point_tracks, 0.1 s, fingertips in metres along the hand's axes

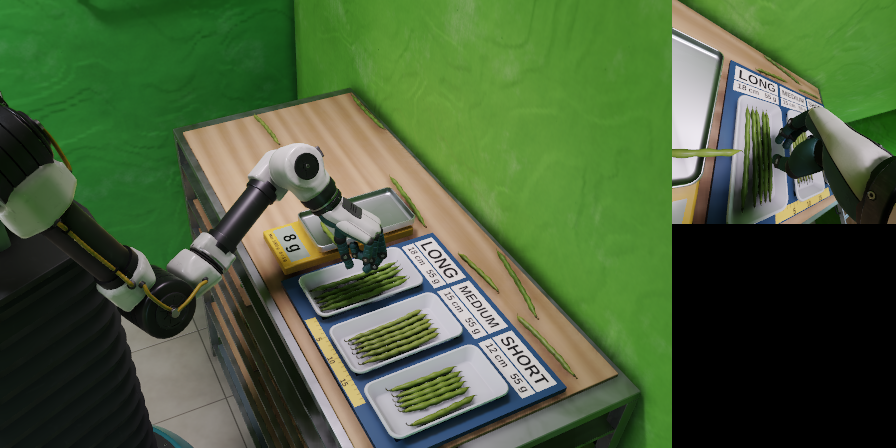R 40 69 1274, -1 85 53, 100 5 -6, 15, tips 16 32 125, 24 62 125, 6 62 126, -10 41 66, -22 39 59. Base. Camera 966, 0 -76 -65
0: (359.1, 203.7, 1.210)
1: (347.5, 261.0, 1.275)
2: (367.2, 262.0, 1.272)
3 thumb: (0.016, 0.032, 0.125)
4 index: (0.024, 0.062, 0.125)
5 middle: (0.006, 0.062, 0.126)
6 ring: (-0.010, 0.041, 0.066)
7 little: (-0.022, 0.039, 0.059)
base: (0.000, 0.000, 0.000)

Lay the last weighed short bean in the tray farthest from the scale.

0: (342.0, 181.4, 1.251)
1: (334.0, 240.3, 1.310)
2: (352.9, 238.3, 1.315)
5 middle: (0.007, 0.062, 0.126)
6 ring: (-0.010, 0.040, 0.065)
7 little: (-0.022, 0.039, 0.060)
